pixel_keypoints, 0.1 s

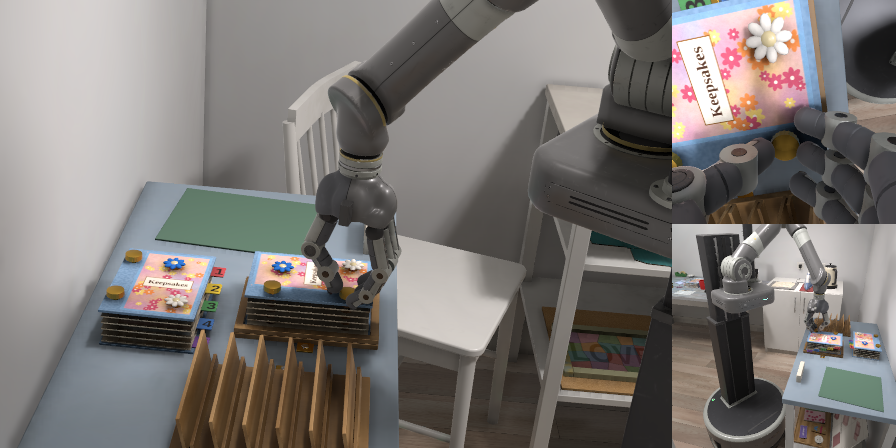R 18 84 1557, -8 89 44, 96 20 -22, 17, tips 0 -20 175, 30 17 177, 0 21 178, -30 17 177. Base. Camera 866, 7 -89 -45

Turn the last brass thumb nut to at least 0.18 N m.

R519476501498583501526592501t500497500i500503500m500503500r500503500 B500500500
